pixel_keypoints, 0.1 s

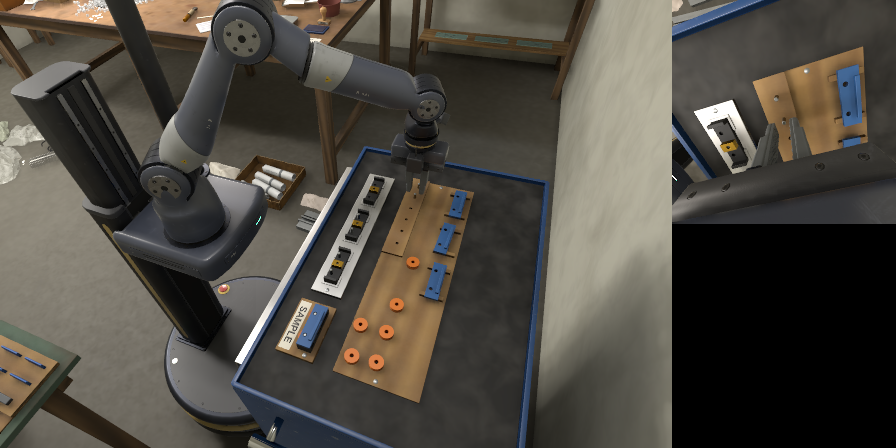R 181 -85 919, 7 67 74, 92 24 -30, 18. Base. Camera 678, -7 -67 -74

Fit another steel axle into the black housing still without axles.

R582384508
